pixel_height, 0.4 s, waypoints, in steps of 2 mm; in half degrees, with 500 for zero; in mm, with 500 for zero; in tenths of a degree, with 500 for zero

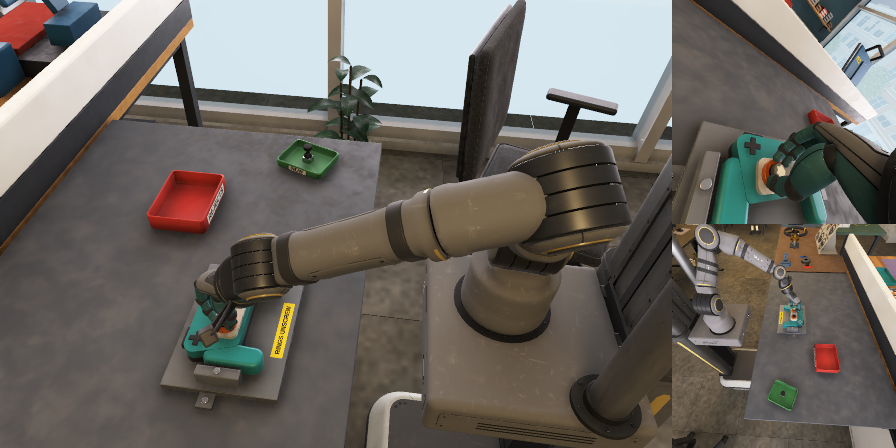R -159 615 433, 0 100 -1, -70 1 72, 17, tips 11 23 104, 20 51 104, 4 56 104. Base. Camera 1560, 1 70 72, 100 -1 0

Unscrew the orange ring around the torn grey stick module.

R223319471500423500485t503519494i499494498m500493497
